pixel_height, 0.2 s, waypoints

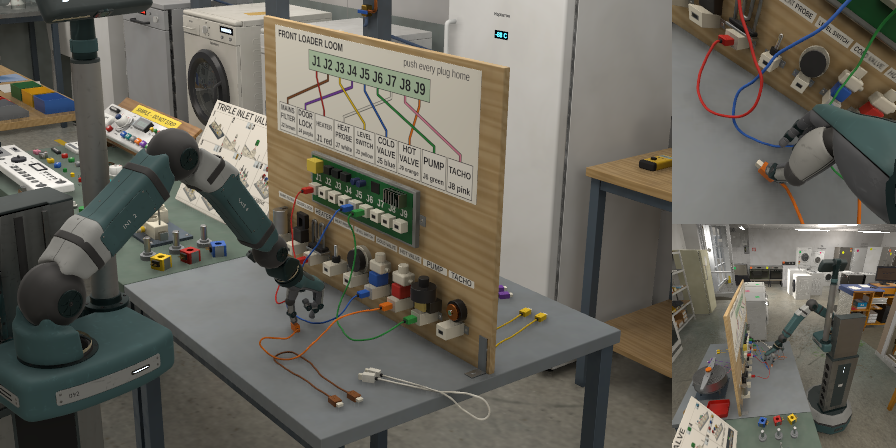R -79 962 2121, -11 98 17, 84 0 54, 19, tips 15 23 124, 15 71 126, 7 44 74. Base. Camera 995, 0 33 94, 100 1 0

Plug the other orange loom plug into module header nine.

R302315032500500500501t500500500i500501500m500500500
